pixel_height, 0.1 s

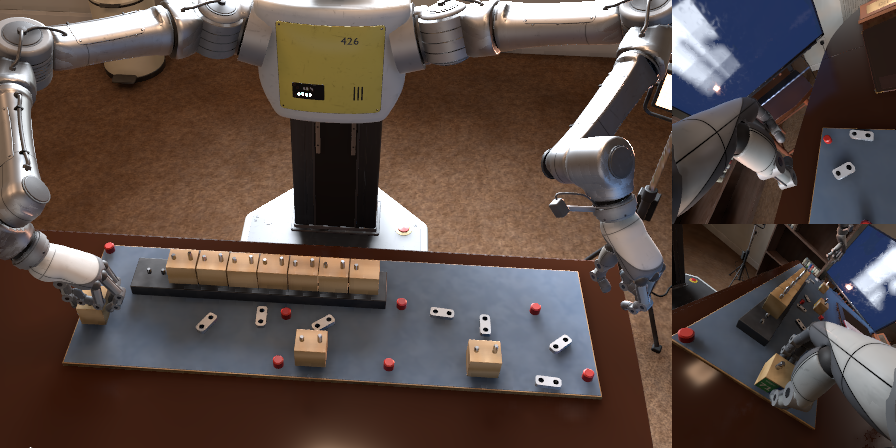R -417 1071 833, 0 100 0, 100 0 -4, 44, tips 14 20 134, 26 80 136, 7 80 135, -11 43 71. L 455 979 770, 0 100 0, -58 0 81, 14, tips 16 -29 122, 18 -72 124, 7 -47 80, -11 -43 72. Base. Camera 1116, 0 72 69, 100 -1 0

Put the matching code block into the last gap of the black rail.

R093299044500500500493t501503500i500494500m500495500r500500499 L614297137500500500499t500500500i500500500m500500500r500499500 B500500500
